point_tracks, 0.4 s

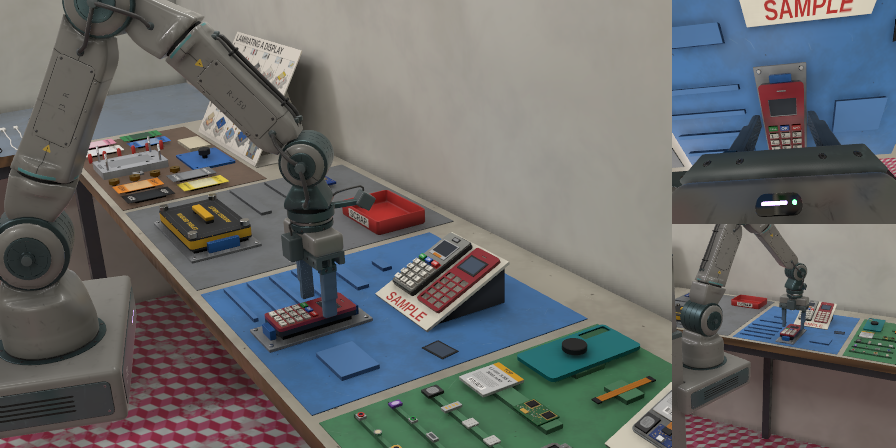R -27 114 1335, 7 93 36, 46 29 -84, 67. Base. Camera 631, -7 -93 -36
0: (311.0, 224.8, 1.291)
1: (304.8, 288.0, 1.371)
2: (330.1, 308.8, 1.298)
base: (0.000, 0.000, 0.000)

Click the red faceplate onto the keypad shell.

0: (311.5, 228.8, 1.294)
1: (305.3, 291.7, 1.373)
2: (330.5, 312.6, 1.301)
